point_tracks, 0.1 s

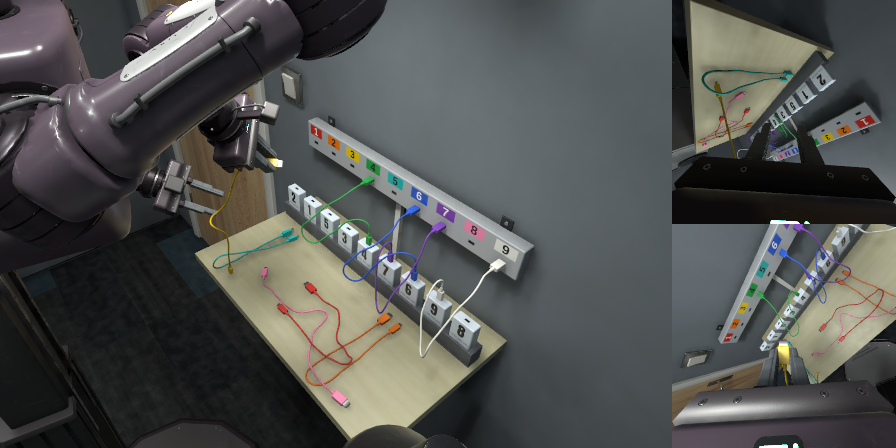R -119 -110 825, 37 32 87, -6 94 -33, 15. L -274 -48 1069, 88 32 35, 24 -94 26, 36. Base. Camera 796, 0 -77 -63
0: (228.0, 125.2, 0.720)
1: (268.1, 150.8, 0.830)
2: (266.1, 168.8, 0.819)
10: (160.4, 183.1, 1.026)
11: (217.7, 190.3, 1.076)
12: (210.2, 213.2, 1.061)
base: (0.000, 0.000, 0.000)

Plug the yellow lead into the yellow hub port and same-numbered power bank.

0: (222.6, 103.5, 0.701)
1: (264.0, 135.0, 0.810)
2: (262.8, 145.6, 0.804)
10: (160.4, 186.6, 1.024)
11: (218.0, 194.0, 1.066)
12: (210.2, 215.9, 1.065)
